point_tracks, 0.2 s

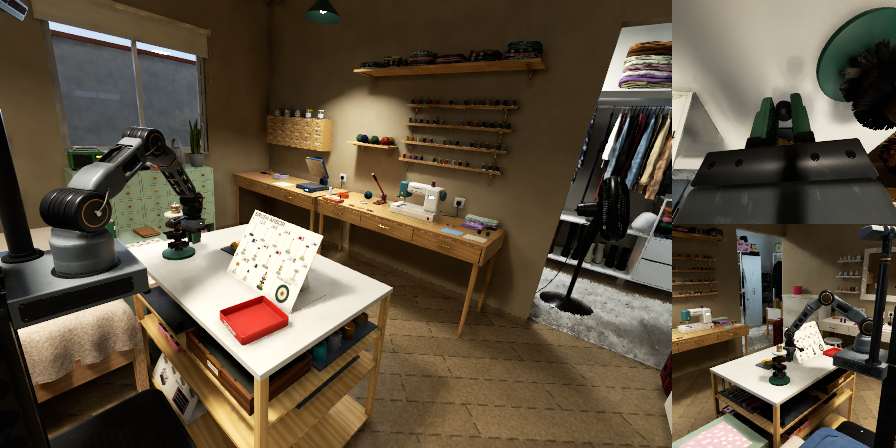R -644 71 1366, -8 95 30, -89 -21 42, 19. Base. Camera 1428, 8 -95 -31
0: (191.5, 213.4, 1.330)
1: (196.1, 239.7, 1.358)
2: (190.2, 237.7, 1.374)
base: (0.000, 0.000, 0.000)

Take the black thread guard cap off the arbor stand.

0: (192.1, 224.2, 1.344)
1: (195.2, 249.5, 1.377)
2: (192.5, 248.3, 1.386)
